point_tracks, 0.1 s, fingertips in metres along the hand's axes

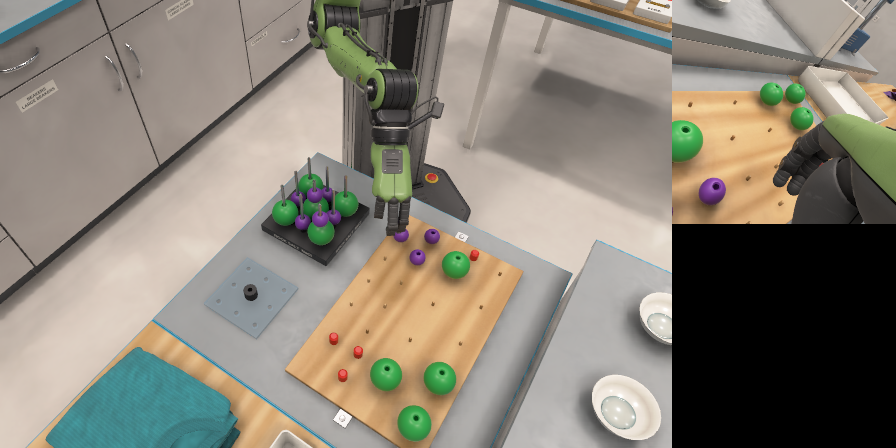R 103 -14 948, -2 65 76, 0 76 -65, 38, tips 15 21 124, 23 73 125, 7 74 125, -10 40 66. Base. Camera 843, 0 -62 -79
0: (399.9, 166.5, 0.856)
1: (391.3, 203.1, 0.966)
2: (393.5, 227.3, 0.929)
3 thumb: (0.015, 0.021, 0.124)
4 index: (0.023, 0.073, 0.125)
5 middle: (0.007, 0.074, 0.125)
6 ring: (-0.010, 0.040, 0.066)
base: (0.000, 0.000, 0.000)

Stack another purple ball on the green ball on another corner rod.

0: (417.6, 189.6, 0.867)
1: (409.8, 222.0, 0.978)
2: (413.4, 246.9, 0.942)
3 thumb: (0.015, 0.020, 0.124)
